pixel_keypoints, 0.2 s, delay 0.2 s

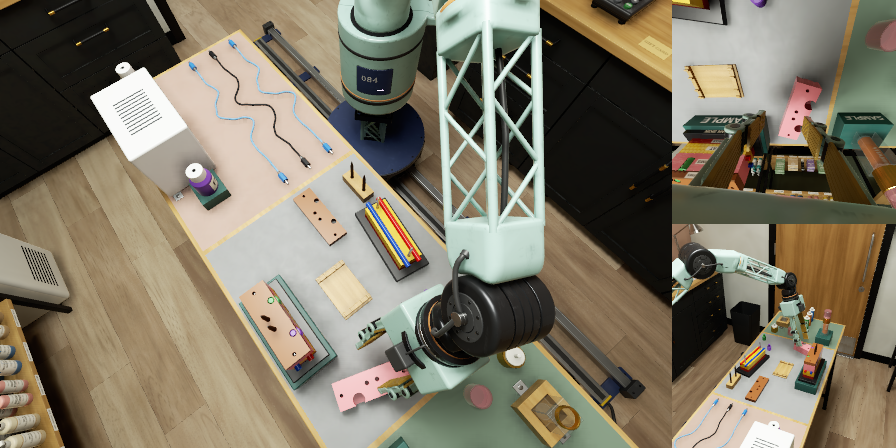R 80 263 652, -28 50 82, 46 82 -35, 74. Base. Camera 815, -6 -37 -93

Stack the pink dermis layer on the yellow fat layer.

R569726500530699503549776500 B500500500
